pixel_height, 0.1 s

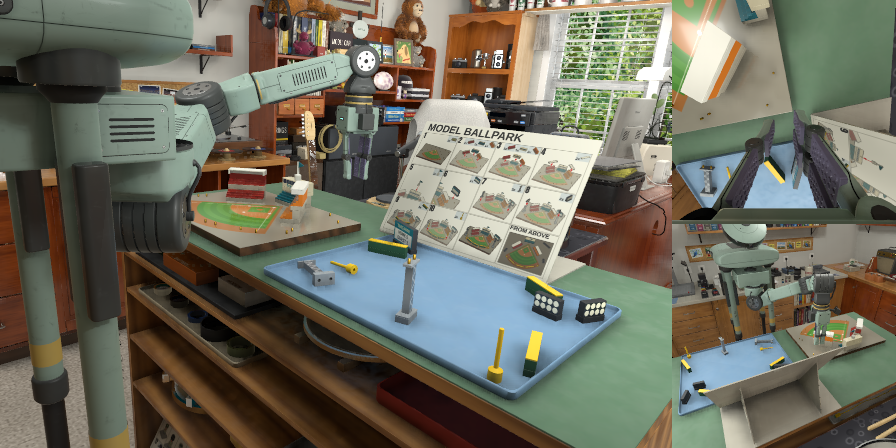R 53 201 1170, 0 100 1, 87 0 50, 24. Base. Camera 349, 1 27 96, 100 -5 0

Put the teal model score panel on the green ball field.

R374183129499508499500 B500500500
